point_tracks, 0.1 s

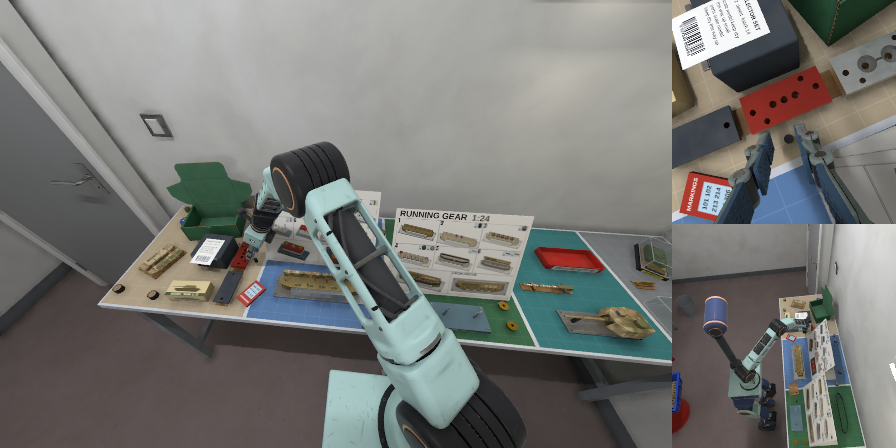R -311 105 843, -40 56 72, 26 -69 68, 29. Base. Head 6 46. Camera 746, 0 -70 -72
0: (257.1, 234.3, 0.756)
1: (248.9, 256.0, 0.826)
2: (255.5, 246.1, 0.859)
base: (0.000, 0.000, 0.000)
head: (0.099, 0.800)

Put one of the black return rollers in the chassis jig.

0: (257.1, 234.5, 0.756)
1: (248.9, 256.2, 0.827)
2: (255.5, 246.2, 0.860)
